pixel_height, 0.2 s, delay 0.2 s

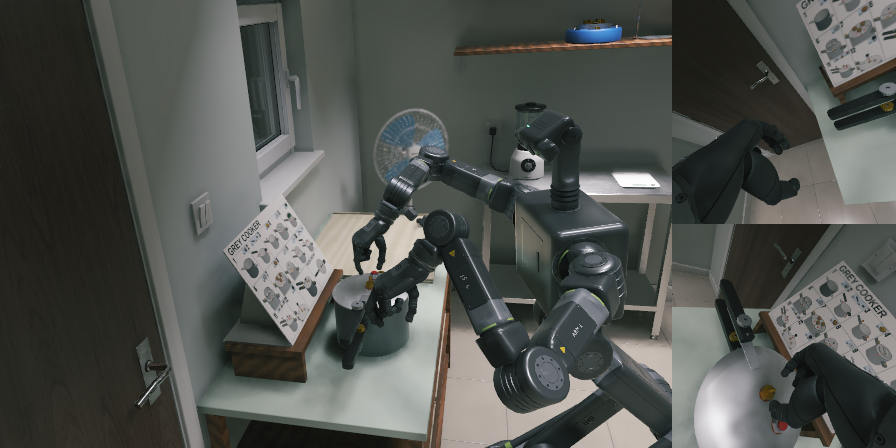R 45 686 1338, 0 100 0, -93 0 -37, 24, tips 15 20 124, 15 74 125, 6 44 74, -10 40 66, -22 40 59. L 77 608 957, 1 100 0, 100 -1 4, 44, tips 15 -17 124, 24 -76 125, 6 -77 126, -10 -41 66, -21 -39 60. Base. Camera 911, -3 38 92, 100 7 0

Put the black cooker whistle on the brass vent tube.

R369265231500500500501t500500500i500501500m500500500r500500500l501499501 L393316304500500500499t500500500i500500500m500501500r500500500l500500500 B500500500
